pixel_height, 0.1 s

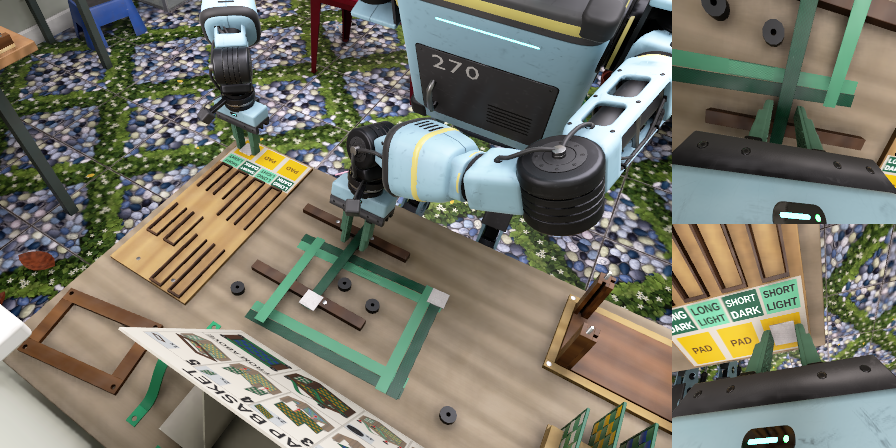R -204 738 834, 0 100 0, -85 0 53, 31. L 35 733 558, -13 97 -21, -84 0 54, 30. Base. Camera 758, 0 78 63, 100 0 0

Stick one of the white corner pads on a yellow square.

R247145019500500500515 L354241018 B500500500
